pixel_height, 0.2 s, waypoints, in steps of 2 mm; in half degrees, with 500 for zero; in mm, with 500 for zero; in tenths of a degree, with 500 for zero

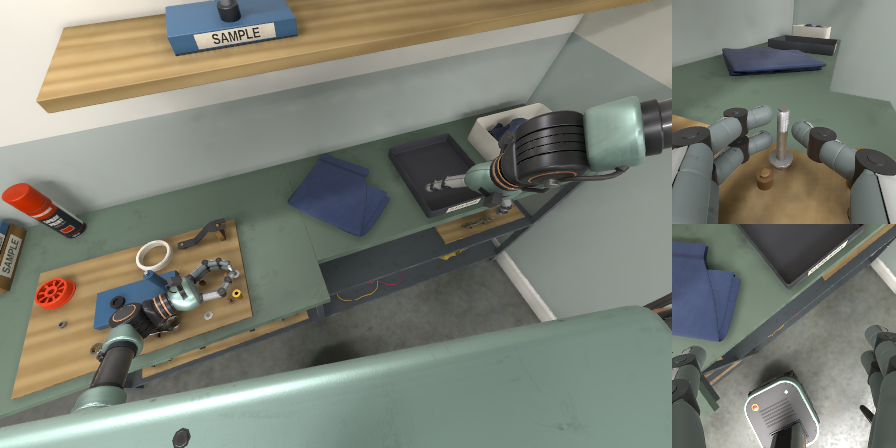R 272 447 349, 5 91 41, 96 7 -27, 126, tips 0 -75 146, 12 74 147, -12 74 147. L -294 697 286, 77 16 62, 62 0 -78, 15, tips 0 15 143, 12 -17 145, -12 -17 145. Base. Camera 1574, 0 85 53, 100 0 0

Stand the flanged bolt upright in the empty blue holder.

R466195564500500500500 L229270438499499499513t500508503i500495502m500495502 B500500500
